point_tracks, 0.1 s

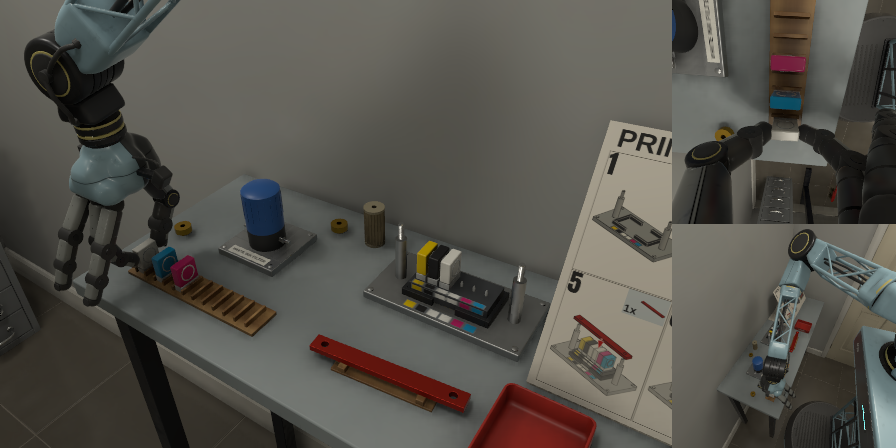R -280 30 853, 10 80 59, -57 53 -63, 27, tips 0 -25 175, 30 112 167, 0 25 177, -30 115 164. Camera 536, -6 -83 -56
0: (117.0, 173.2, 0.782)
1: (155.4, 234.4, 0.868)
2: (130.3, 252.4, 0.838)
3: (0.000, -0.025, 0.175)
4: (0.030, 0.112, 0.167)
5: (0.000, 0.025, 0.177)
6: (-0.030, 0.115, 0.164)

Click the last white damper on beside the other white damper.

0: (113.4, 159.9, 0.770)
1: (148.8, 225.9, 0.852)
2: (131.1, 238.2, 0.831)
3: (0.000, -0.003, 0.166)
4: (0.030, 0.110, 0.169)
5: (0.000, -0.010, 0.161)
6: (-0.030, 0.107, 0.170)
